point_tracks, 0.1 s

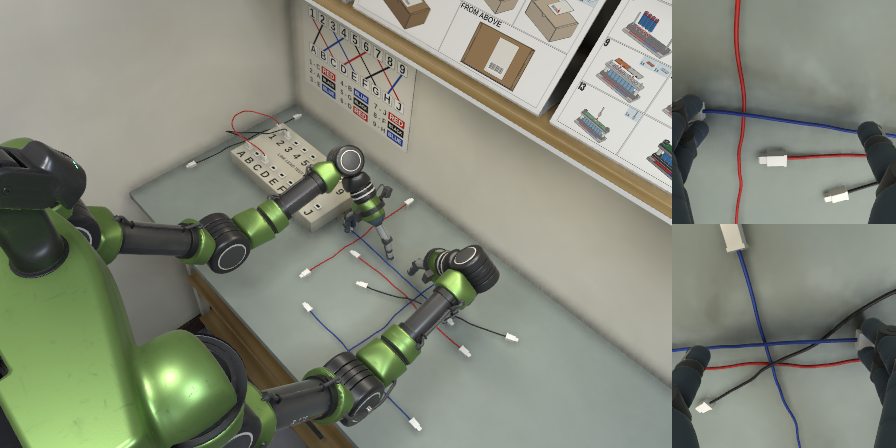R 219 162 1419, -8 55 83, 55 72 -43, 122, tips 0 -70 145, 12 69 147, -12 68 147. L 85 40 1536, 7 67 74, 69 51 -52, 123, tips 0 70 146, 12 -71 146, -12 -69 147. Base. Camera 1218, 0 -65 -76
0: (440.2, 267.2, 1.319)
1: (410.5, 269.7, 1.449)
2: (448.0, 316.2, 1.389)
3: (0.000, -0.070, 0.145)
4: (0.012, 0.069, 0.147)
5: (-0.012, 0.068, 0.147)
10: (367.3, 206.0, 1.447)
11: (389.4, 253.9, 1.499)
12: (348.7, 224.4, 1.573)
13: (0.000, 0.070, 0.146)
14: (0.012, -0.071, 0.146)
15: (-0.012, -0.069, 0.147)
base: (0.000, 0.000, 0.000)

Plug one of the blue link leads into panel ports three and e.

0: (440.5, 266.5, 1.321)
1: (410.7, 269.1, 1.451)
2: (448.5, 315.8, 1.390)
4: (0.012, 0.070, 0.147)
5: (-0.012, 0.069, 0.147)
10: (364.1, 203.9, 1.458)
11: (387.6, 252.4, 1.500)
12: (348.2, 226.7, 1.581)
14: (0.012, -0.066, 0.149)
